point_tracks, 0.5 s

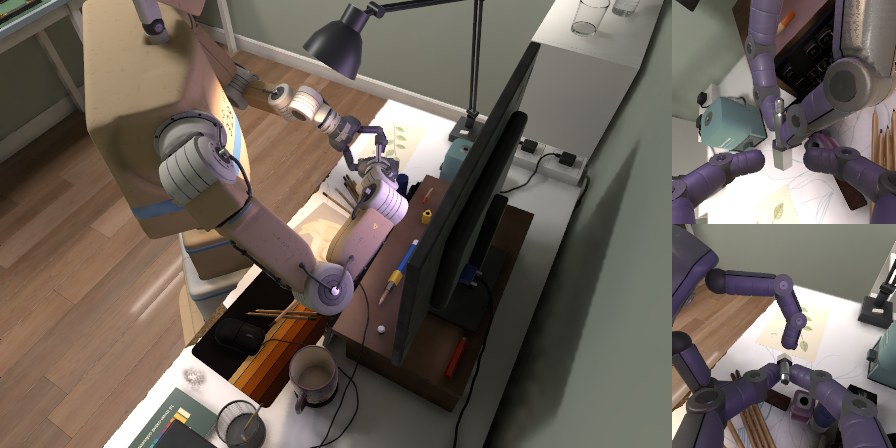R 109 -161 1184, 11 -36 93, 99 7 -9, 3, tips 0 -10 146, 0 10 146. L 112 -169 1215, 79 51 34, -59 78 20, 28, tips 0 23 130, 0 -22 131. Base. Camera 1020, -3 -61 -79
0: (377.2, 171.6, 1.073)
1: (373.7, 158.9, 1.185)
2: (382.9, 159.5, 1.183)
3: (0.000, -0.010, 0.146)
4: (0.000, 0.010, 0.146)
10: (341.8, 130.9, 1.174)
11: (372.6, 165.0, 1.220)
12: (383.8, 150.1, 1.210)
13: (0.000, 0.023, 0.130)
14: (0.000, -0.022, 0.131)
base: (0.000, 0.000, 0.000)

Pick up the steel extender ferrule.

0: (377.3, 171.6, 1.073)
1: (374.4, 159.0, 1.185)
2: (382.3, 159.4, 1.183)
3: (0.000, 0.000, 0.142)
4: (0.000, -0.003, 0.141)
10: (343.5, 133.1, 1.178)
11: (374.9, 166.5, 1.222)
12: (385.8, 151.3, 1.213)
13: (0.000, 0.022, 0.130)
